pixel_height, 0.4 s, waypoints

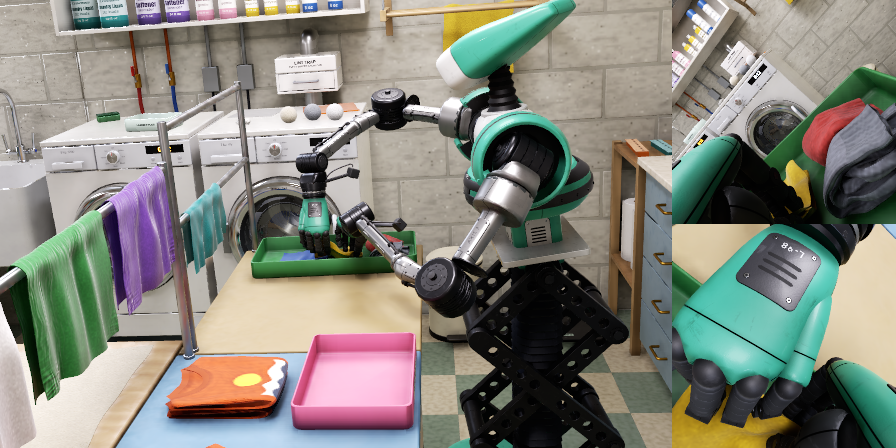R -74 627 1869, 4 91 40, -6 40 -91, 0, tips 15 39 125, 21 53 126, 4 51 127, -12 47 122, -27 49 109. L 4 633 1862, -14 90 41, -7 41 -91, 0, tips 16 -34 125, 23 -49 125, 4 -49 126, -13 -47 122, -28 -49 109. Base. Camera 675, -2 29 96, 100 8 0

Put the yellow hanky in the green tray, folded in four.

R324250044500500500500t503526489i499486494m501490495r500500500l500501500 L356252036499500500500t502472489i497512495m500508496r500500500l500499500 B500500500
